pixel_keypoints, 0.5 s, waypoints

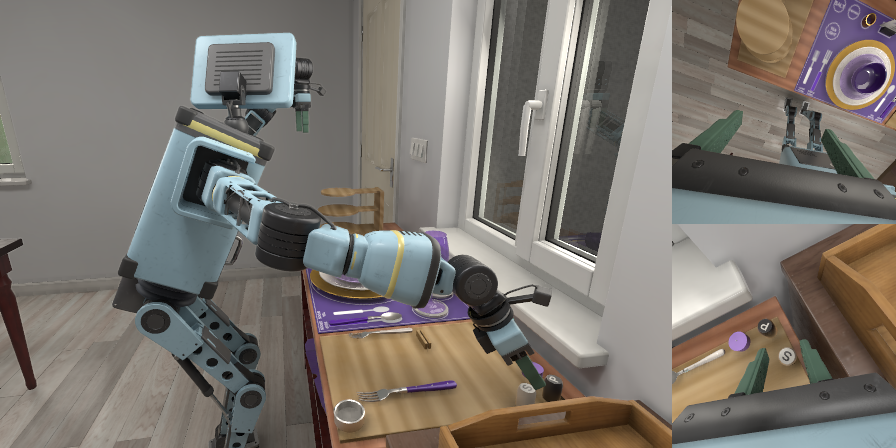R 341 257 650, 58 80 17, -10 28 -95, 44. L -125 -354 1374, 1 96 28, 28 27 -92, 110. Base. Camera 524, -1 -96 -29

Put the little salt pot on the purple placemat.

R653680525681735523694773525 L464306500
